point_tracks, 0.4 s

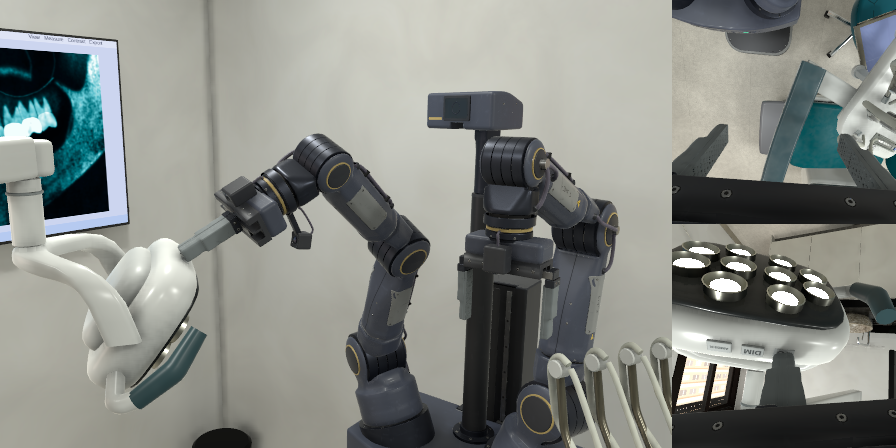R -194 34 793, -78 54 -30, 54 35 -77, 0. L 239 135 851, 0 98 19, 77 12 -62, 110. Camera 1666, 0 -98 -19
0: (263.2, 200.5, 0.829)
1: (186.3, 245.8, 0.801)
2: (191.6, 251.5, 0.786)
10: (507.7, 235.7, 0.828)
11: (548.6, 328.8, 0.811)
12: (461.7, 308.8, 0.891)

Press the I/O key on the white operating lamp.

0: (268.5, 188.8, 0.842)
1: (193.1, 233.1, 0.814)
2: (198.5, 238.6, 0.799)
10: (507.3, 235.7, 0.828)
11: (548.3, 328.9, 0.810)
12: (461.3, 308.9, 0.891)
